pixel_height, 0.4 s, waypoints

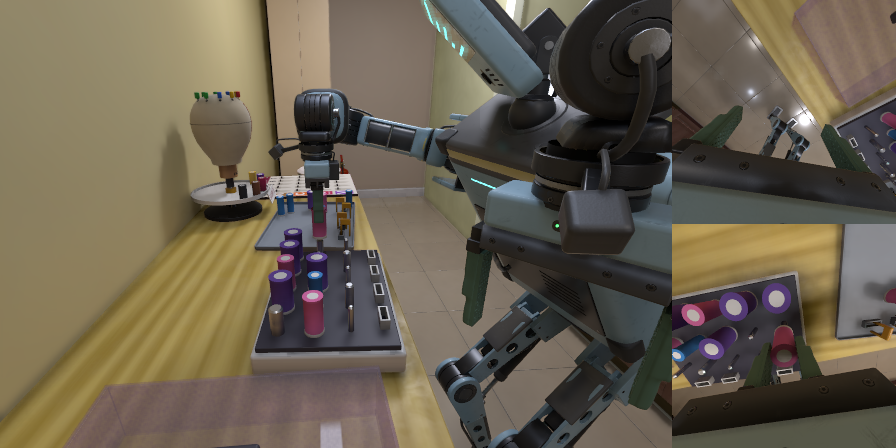R -43 255 689, -1 100 0, -5 0 100, 31. L 165 194 217, 0 100 0, -69 0 73, 110. Base. Camera 414, -1 38 93, 100 2 0

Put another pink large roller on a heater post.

R318217148500500500497 L545341219500501500500 B500501500
